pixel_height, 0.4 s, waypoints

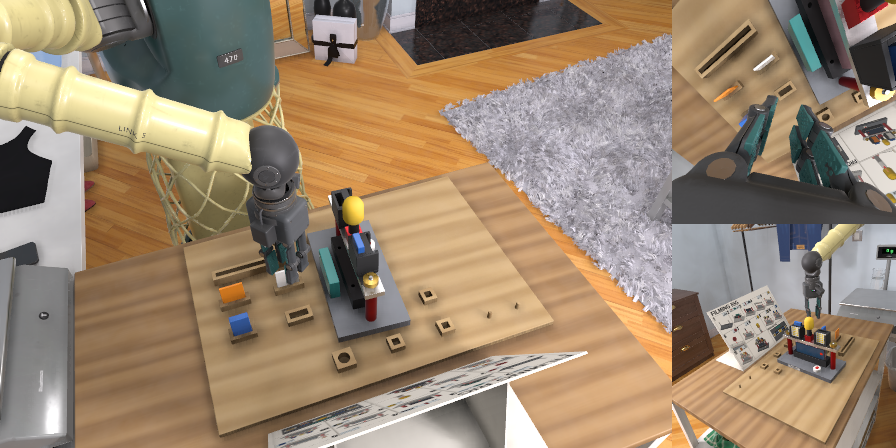R -114 707 581, 0 100 0, 84 0 -54, 28. Base. Camera 894, -3 73 69, 100 4 0

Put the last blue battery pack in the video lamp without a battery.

R243296125501563500500 B500500500
